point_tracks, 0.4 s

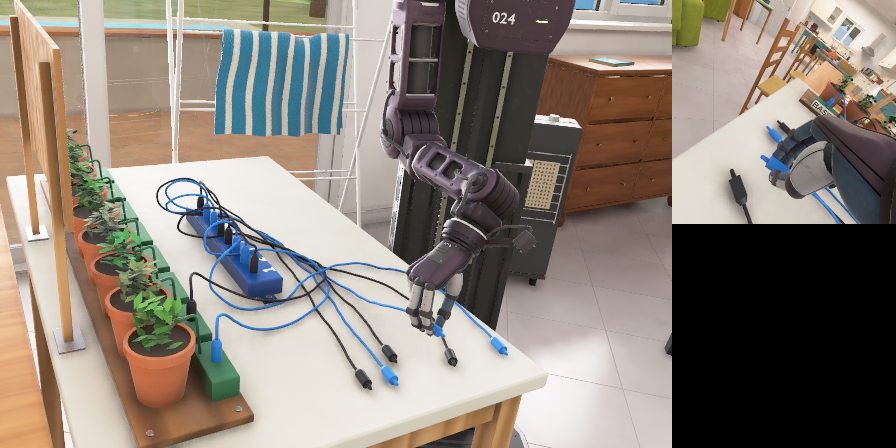R 137 141 909, -7 96 27, -81 10 -57, 9, tips 13 30 104, 20 51 105, 5 51 105, -8 35 48, -18 35 43. Base. Camera 536, 9 -91 -40
0: (442.3, 242.1, 0.876)
1: (439.8, 321.4, 0.917)
2: (424.7, 325.4, 0.901)
3: (0.013, 0.030, 0.104)
4: (0.020, 0.051, 0.105)
5: (0.005, 0.051, 0.105)
6: (-0.008, 0.035, 0.048)
7: (-0.018, 0.035, 0.043)
base: (0.000, 0.000, 0.000)

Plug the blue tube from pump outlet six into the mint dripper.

0: (443.3, 233.4, 0.872)
1: (438.3, 313.9, 0.911)
2: (427.9, 316.6, 0.899)
3: (0.013, 0.050, 0.095)
4: (0.018, 0.042, 0.102)
5: (0.005, 0.041, 0.100)
6: (-0.009, 0.035, 0.047)
7: (-0.018, 0.034, 0.043)
